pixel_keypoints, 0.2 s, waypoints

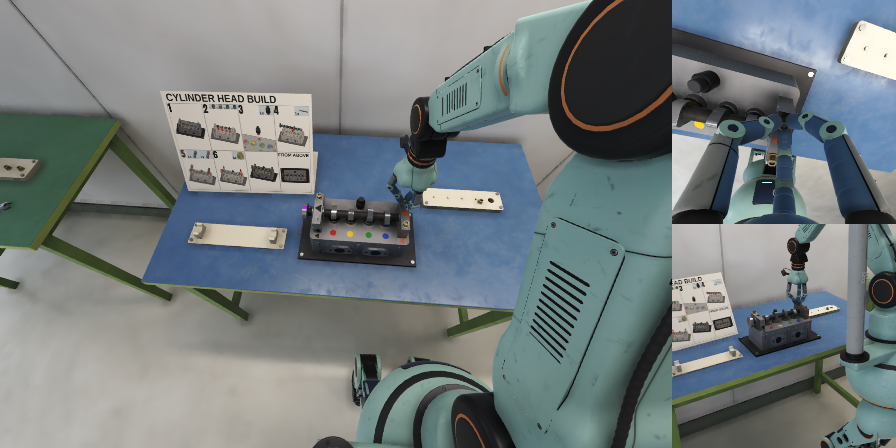R 179 -63 698, 0 50 87, 94 29 -17, 7, tips 0 -11 145, 10 6 146, -9 6 146. Base. Camera 736, 0 -49 -87

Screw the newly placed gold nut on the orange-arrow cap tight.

R580415498562458502574466496t500518489i475486482m524485482 B500500500
